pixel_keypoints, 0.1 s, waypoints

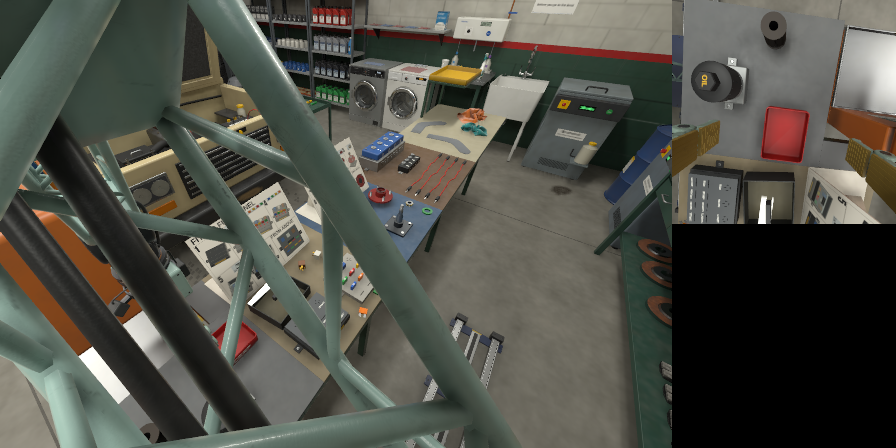R -370 263 674, 0 75 67, -80 -40 44, 176. Camera 871, 0 -75 -67

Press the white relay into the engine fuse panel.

hold
